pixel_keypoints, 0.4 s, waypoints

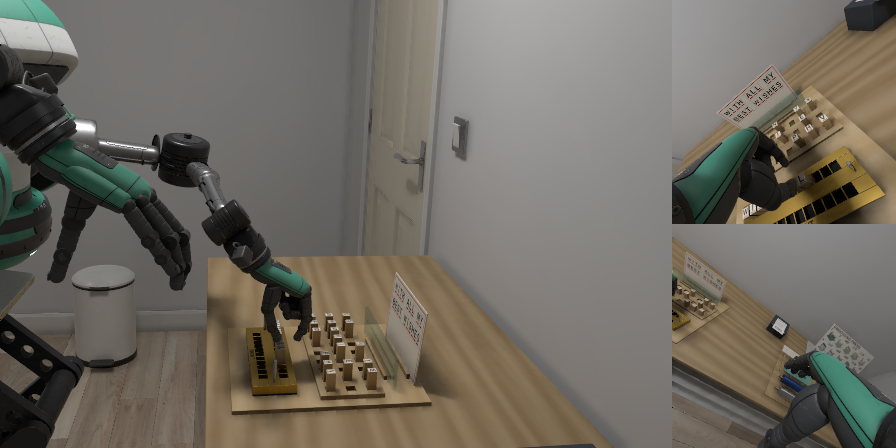R -216 47 718, -4 96 26, 99 1 11, 96, tips 15 -12 123, 21 106 124, 4 106 125, -13 107 122, -28 104 102. L -83 189 1240, -5 96 26, -98 1 -20, 9, tips 15 -30 124, 16 -64 125, 7 -42 70, -10 -40 62, -22 -40 56. Base. Camera 579, 4 -97 -26

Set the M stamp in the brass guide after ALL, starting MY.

R280390501 L491539577480633575497632575t500500500i500500500m499499504r500500504l500500504 B500500500
